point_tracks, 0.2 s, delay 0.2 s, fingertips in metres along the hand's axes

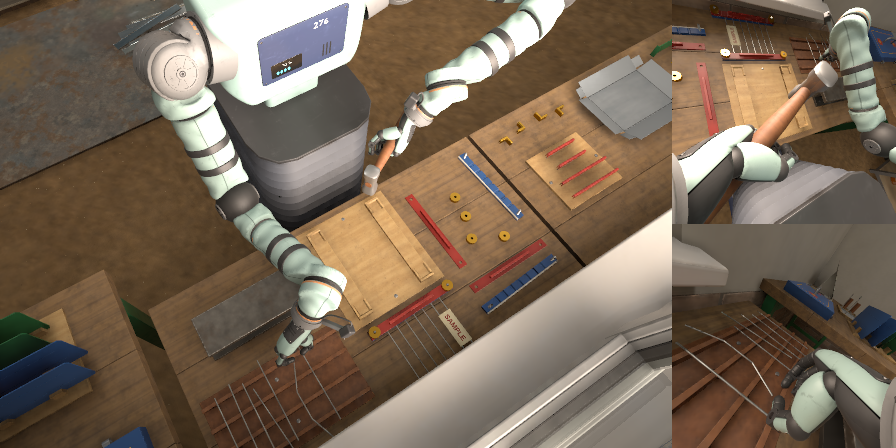R -79 276 932, 11 59 80, -84 48 -24, 5, tips 14 27 91, 15 53 92, 6 36 62. L 66 -174 967, -92 0 39, -20 -87 -45, 0, tips 30 -55 86, 17 -36 54, 5 -34 54. Base. Camera 1001, 0 -43 -90
0: (285.2, 332.6, 0.836)
1: (302.2, 352.3, 0.935)
2: (291.7, 359.0, 0.929)
3 thumb: (0.014, 0.027, 0.091)
4 index: (0.015, 0.053, 0.092)
5 middle: (0.006, 0.036, 0.062)
10: (420.8, 138.0, 0.920)
11: (364.6, 137.9, 0.962)
12: (366.2, 146.7, 0.971)
13 thumb: (0.030, -0.055, 0.086)
14 index: (0.017, -0.036, 0.054)
15 middle: (0.005, -0.034, 0.054)
base: (0.000, 0.000, 0.000)

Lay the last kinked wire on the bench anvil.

0: (289.9, 378.8, 0.802)
1: (305.8, 391.7, 0.903)
2: (295.0, 398.9, 0.897)
3 thumb: (0.014, 0.026, 0.091)
10: (421.1, 138.1, 0.919)
11: (364.9, 138.3, 0.961)
12: (366.5, 147.1, 0.970)
13 thumb: (0.028, -0.058, 0.083)
14 index: (0.018, -0.040, 0.046)
15 middle: (0.005, -0.034, 0.053)
